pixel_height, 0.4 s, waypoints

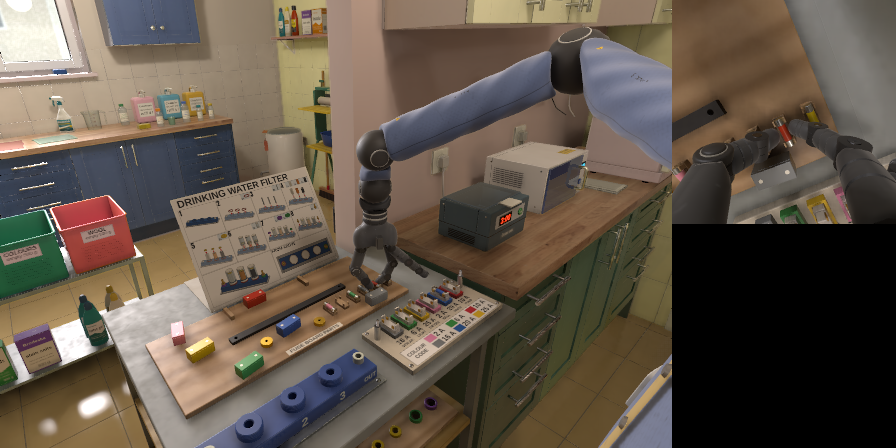R 83 575 895, 1 100 0, 99 -1 17, 66, tips 0 -17 177, 15 15 178, -15 129 153. Base. Camera 596, -1 41 91, 100 4 0

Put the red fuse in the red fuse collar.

R374281022500500500481t500505500i500492497m500500500 B500500500
